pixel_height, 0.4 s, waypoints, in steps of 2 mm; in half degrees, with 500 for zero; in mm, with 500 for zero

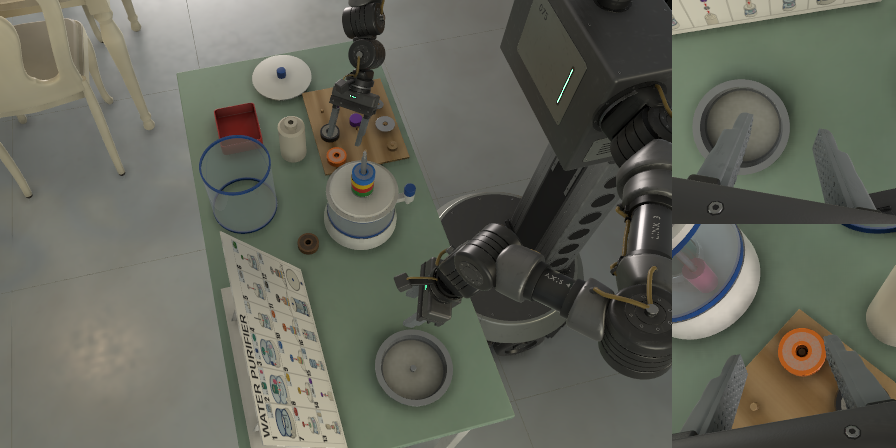R 22 1271 965, -25 77 -59, -92 0 40, 64. L 146 1136 451, -35 94 5, 14 0 99, 50. Camera 2077, 0 87 49, 100 0 0

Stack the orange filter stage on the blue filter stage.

R341136390500500500500 L411307471
